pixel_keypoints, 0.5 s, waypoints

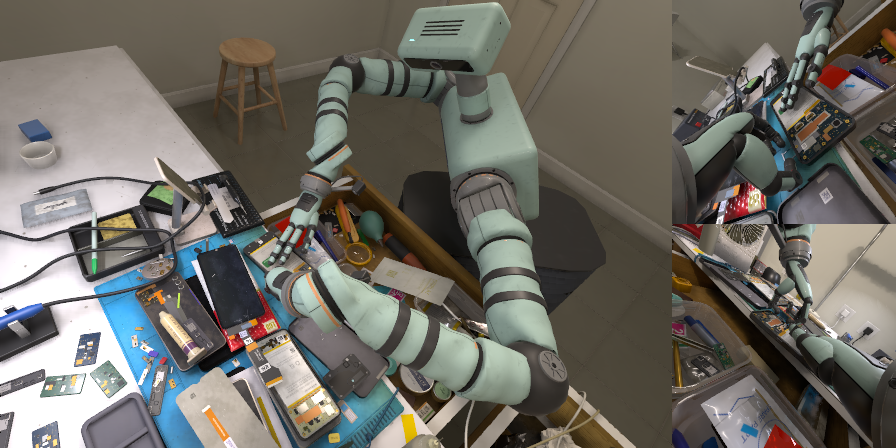R -67 51 754, -9 86 50, -51 40 -76, 25, tips 46 87 62, 22 121 81, 4 129 85. L -89 133 645, -11 61 79, 74 58 -35, 10, tips 14 -24 90, 14 -56 92, 5 -37 61. Camera 1342, 14 -66 -74

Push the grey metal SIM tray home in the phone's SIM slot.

R468460502470533497462542513t500500500i500500500m497489510 L444562500450629492436609496t500500500i500500500m500500502
